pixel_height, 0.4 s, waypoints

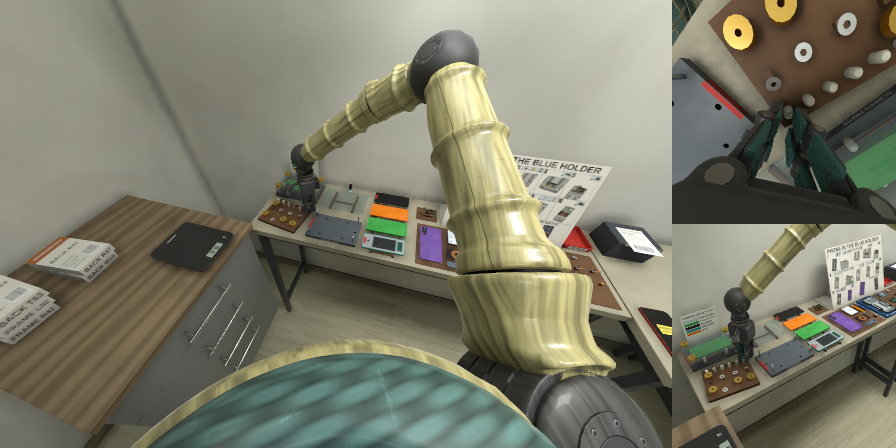R -114 628 710, 0 100 0, -25 0 97, 16. Base. Head -19 46. Camera 665, 0 72 69, 100 0 0

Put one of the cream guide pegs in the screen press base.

R308205041500500500484 B500500501 E501500
